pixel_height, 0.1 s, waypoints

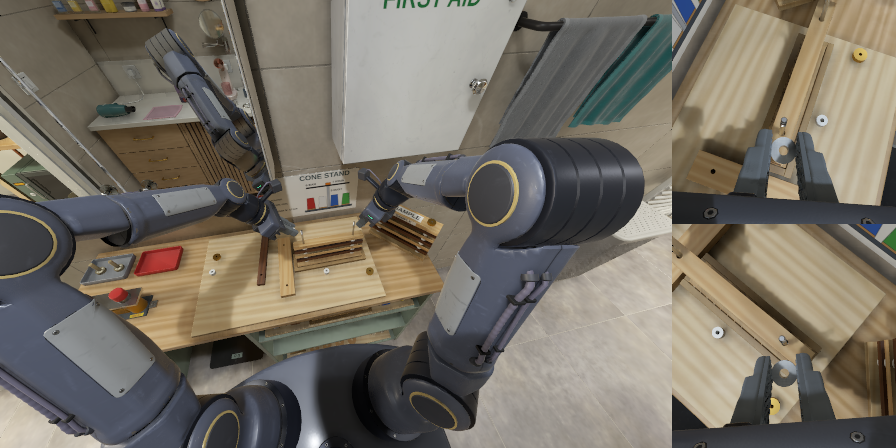R 82 523 457, -35 91 23, 55 0 84, 18. L -132 522 423, 51 82 26, 46 0 -89, 18. Base. Camera 743, 0 76 65, 100 0 0

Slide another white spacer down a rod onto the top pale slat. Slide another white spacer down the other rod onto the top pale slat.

R360219221500500500493 L293227222500500500493 B500499500
